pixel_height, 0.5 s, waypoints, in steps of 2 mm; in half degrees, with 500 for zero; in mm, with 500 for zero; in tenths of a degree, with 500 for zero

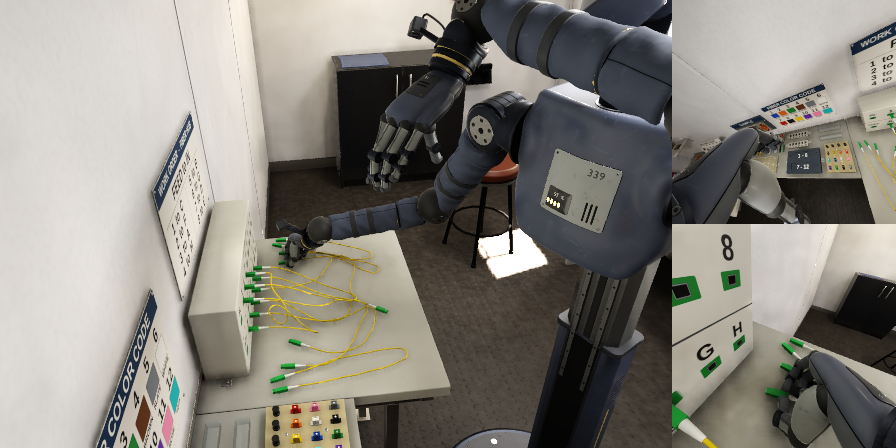R -190 889 1211, -43 90 -8, -18 0 98, 0, tips 18 35 105, 19 56 107, 7 43 71, -10 40 64, -21 39 57. L 88 316 657, 0 100 0, 84 0 54, 96, tips 15 12 123, 21 -106 124, 4 -106 125, -13 -107 122, -28 -104 102. Base. Camera 1787, -2 53 85, 100 5 0

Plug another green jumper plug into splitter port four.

R286261452t502513495i502488494m500500494r500500495l500500496 L405166735 B500500500
